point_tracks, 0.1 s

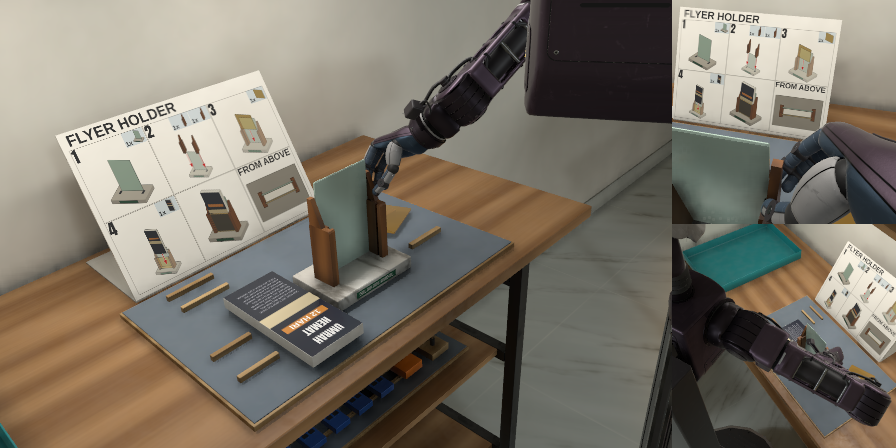R 58 -61 1079, -40 91 11, -55 -33 77, 16, tips 13 24 104, 17 54 106, 3 53 106, -11 47 102, -24 49 92. Base. Camera 634, -8 -87 -49
0: (400.7, 117.1, 1.065)
1: (377.3, 188.7, 1.065)
2: (364.2, 182.3, 1.093)
3: (0.013, 0.024, 0.104)
4: (0.017, 0.054, 0.106)
5: (0.003, 0.053, 0.106)
6: (-0.011, 0.047, 0.102)
7: (-0.024, 0.049, 0.092)
base: (0.000, 0.000, 0.000)

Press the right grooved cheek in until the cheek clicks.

0: (400.9, 113.4, 1.062)
1: (376.9, 185.0, 1.062)
2: (364.7, 179.2, 1.088)
3: (0.013, 0.023, 0.104)
4: (0.017, 0.049, 0.104)
5: (0.003, 0.052, 0.105)
6: (-0.011, 0.048, 0.102)
